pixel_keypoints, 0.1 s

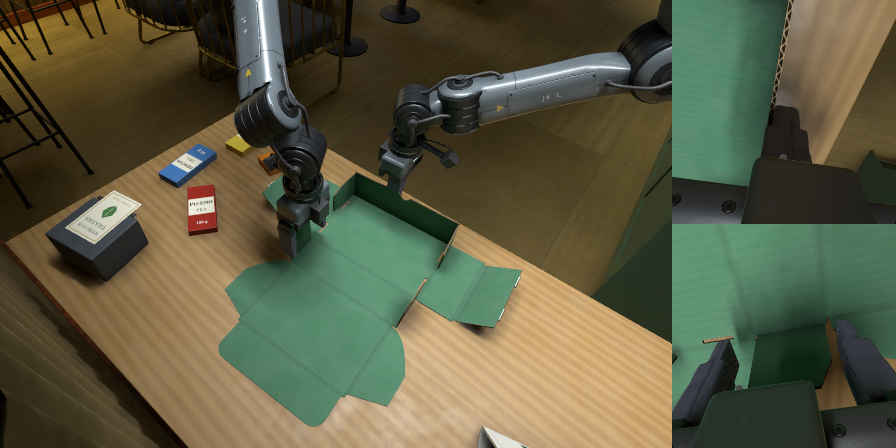R -61 21 801, -4 64 77, -58 62 -54, 84. L 125 -66 876, -6 64 76, 58 -60 55, 0. Base. Camera 678, 5 -64 -77

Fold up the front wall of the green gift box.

R463449503481488503447537504 L568396509561455508556463509 B500500500
